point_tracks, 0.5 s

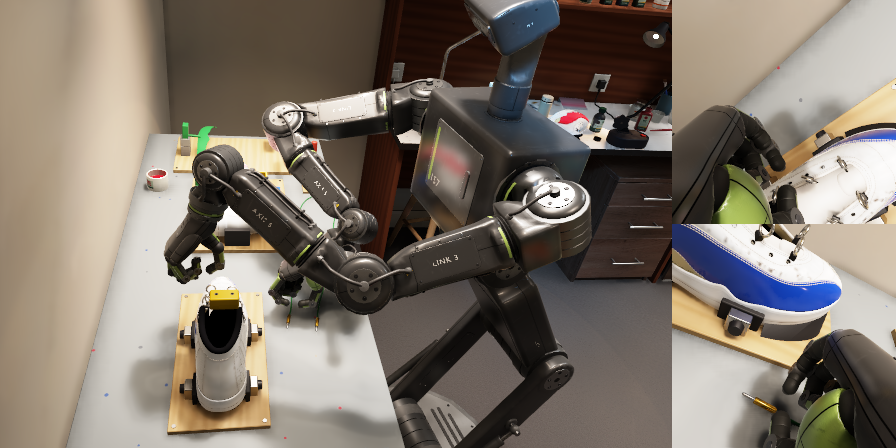R -89 173 1171, -15 91 39, -99 -14 -6, 7, tips 17 31 106, 18 62 107, 6 43 74, -10 40 66, -21 39 60. L -234 97 1006, 28 82 51, 94 -33 2, 5, tips 18 -32 106, 18 -62 108, 7 -44 74, -10 -40 66, -22 -39 59. Base. Camera 1657, 11 -82 -56
0: (299.3, 255.3, 1.124)
1: (298.5, 307.2, 1.172)
2: (285.6, 305.6, 1.170)
3: (0.017, 0.031, 0.106)
4: (0.018, 0.062, 0.107)
5: (0.006, 0.043, 0.074)
6: (-0.010, 0.040, 0.066)
7: (-0.021, 0.039, 0.060)
10: (175.6, 222.4, 0.945)
11: (210.6, 275.1, 1.006)
12: (197.2, 279.8, 1.005)
13: (0.018, -0.032, 0.106)
14: (0.018, -0.062, 0.108)
15: (0.007, -0.044, 0.074)
16: (-0.010, -0.040, 0.066)
17: (-0.022, -0.039, 0.059)
base: (0.000, 0.000, 0.000)

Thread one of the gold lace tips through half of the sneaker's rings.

0: (295.4, 261.1, 1.131)
1: (295.1, 312.4, 1.180)
2: (282.2, 310.7, 1.179)
3: (0.017, 0.030, 0.106)
4: (0.018, 0.063, 0.107)
5: (0.006, 0.043, 0.075)
10: (175.5, 222.1, 0.945)
11: (210.4, 274.9, 1.005)
12: (196.9, 279.7, 1.005)
15: (0.006, -0.044, 0.074)
17: (-0.021, -0.039, 0.059)
